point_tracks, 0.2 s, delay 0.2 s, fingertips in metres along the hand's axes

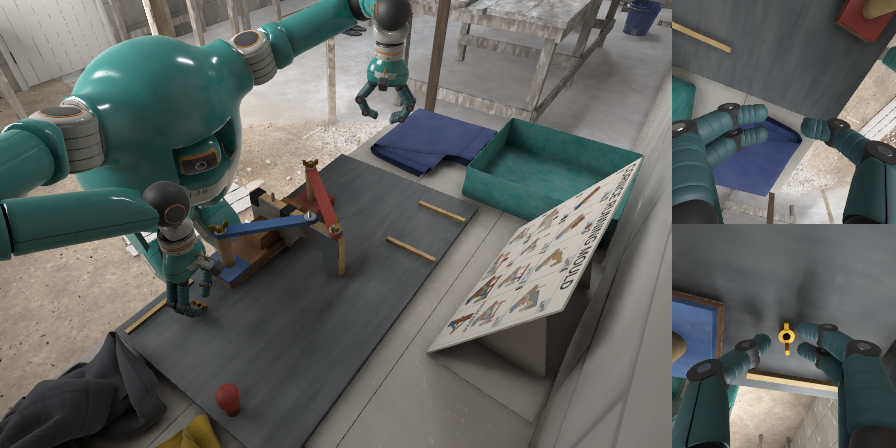R -267 146 811, 0 76 66, -34 62 -71, 26, tips 0 -22 145, 12 21 147, -12 21 147. L 113 -244 981, 1 75 67, -96 -18 21, 28, tips 0 24 129, 12 -22 131, -12 -22 131. Base. Camera 686, -2 -74 -67
0: (182.2, 254.5, 0.732)
1: (203.8, 289.7, 0.827)
2: (190.3, 307.3, 0.795)
3 thumb: (0.000, -0.022, 0.145)
4 index: (0.012, 0.021, 0.147)
5 middle: (-0.012, 0.021, 0.147)
10: (387.0, 68.0, 0.901)
11: (373.0, 117.5, 0.986)
12: (393.4, 120.1, 0.975)
13 thumb: (0.000, 0.024, 0.129)
14 index: (0.012, -0.022, 0.131)
15 middle: (-0.012, -0.022, 0.131)
base: (0.000, 0.000, 0.000)

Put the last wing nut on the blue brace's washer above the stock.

0: (183.6, 258.3, 0.739)
1: (205.0, 292.7, 0.834)
2: (191.5, 310.3, 0.801)
5 middle: (-0.012, 0.021, 0.146)
10: (387.0, 67.9, 0.901)
11: (372.9, 117.5, 0.986)
12: (393.5, 120.1, 0.976)
13 thumb: (0.000, 0.023, 0.129)
